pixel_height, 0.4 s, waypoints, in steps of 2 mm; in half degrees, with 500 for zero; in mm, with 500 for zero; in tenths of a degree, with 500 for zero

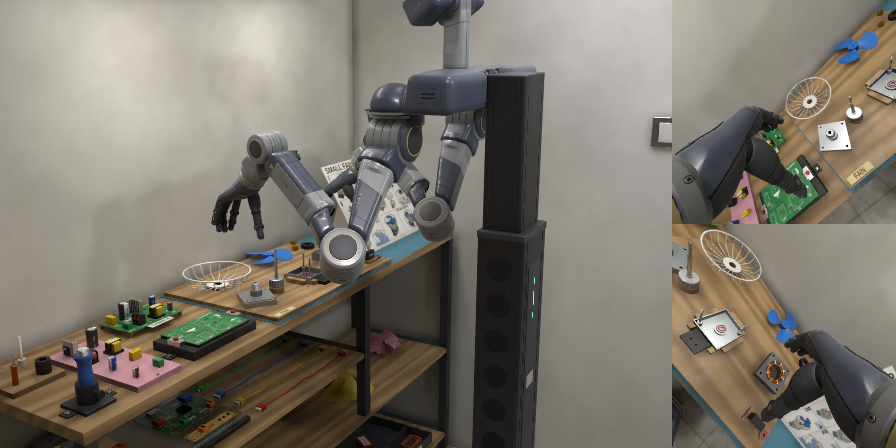R 5 492 2054, 6 99 8, -97 4 23, 96, tips 15 -12 123, 21 106 124, 4 106 125, -12 107 122, -28 104 102. L -222 436 1688, 0 100 0, 71 0 -70, 96, tips 15 12 123, 21 -106 124, 4 -106 125, -13 -107 122, -28 -104 102. Base. Camera 1476, 0 24 97, 100 2 0

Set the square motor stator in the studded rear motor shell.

R345230467500511506499t500500500i500499500m500500500r500500500l500500500 L243229520500500500500 B500500500
